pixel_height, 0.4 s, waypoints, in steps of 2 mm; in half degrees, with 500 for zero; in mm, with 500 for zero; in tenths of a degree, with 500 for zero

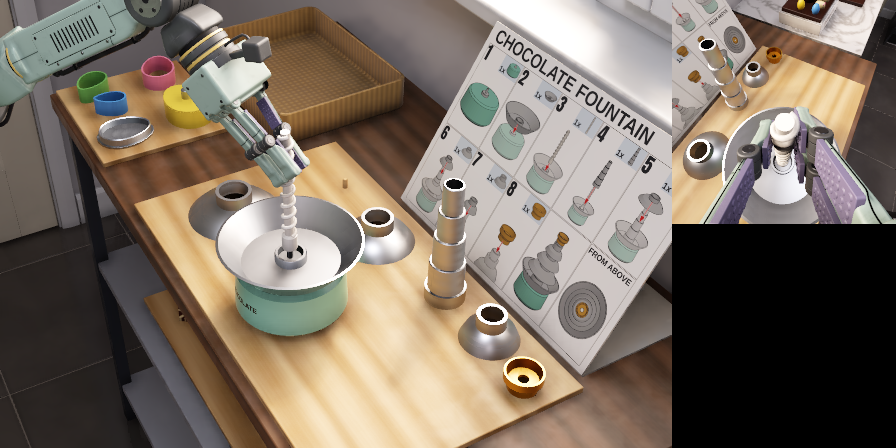R -58 671 970, 59 70 -40, -55 -1 -84, 18. Base. Camera 1767, 0 62 79, 100 0 0

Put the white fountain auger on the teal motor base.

R287168543500500500496 B500500500
